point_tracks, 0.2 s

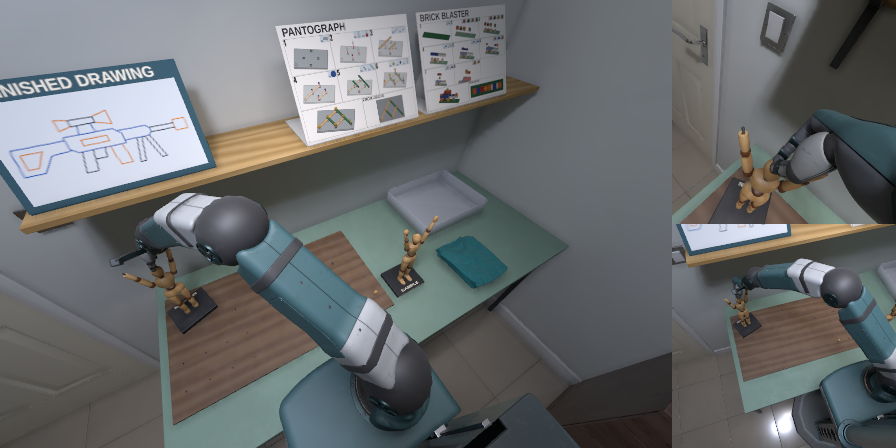R -548 125 750, -22 79 57, -65 -56 52, 0, tips 15 38 124, 17 50 125, 6 44 72. Base. Head -28 47. Camera 947, 0 -68 -73
0: (142.7, 234.0, 0.682)
1: (152.0, 267.0, 0.745)
2: (150.2, 262.7, 0.756)
3: (0.015, 0.038, 0.124)
4: (0.017, 0.050, 0.125)
5: (0.006, 0.044, 0.072)
base: (0.000, 0.000, 0.000)
head: (-0.481, 0.818)

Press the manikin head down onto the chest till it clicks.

0: (144.1, 236.9, 0.690)
1: (153.5, 269.4, 0.752)
2: (151.7, 265.0, 0.763)
3: (0.015, 0.043, 0.123)
4: (0.017, 0.046, 0.124)
5: (0.006, 0.044, 0.069)
